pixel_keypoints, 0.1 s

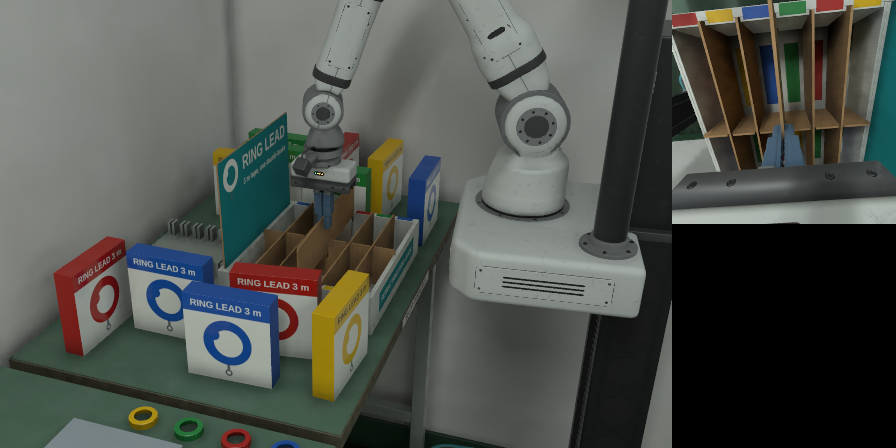R -21 -5 1518, 1 89 46, -94 -15 29, 2. Base. Camera 772, 1 -90 -43

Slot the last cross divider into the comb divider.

R487414506492504505483502504 B500500500
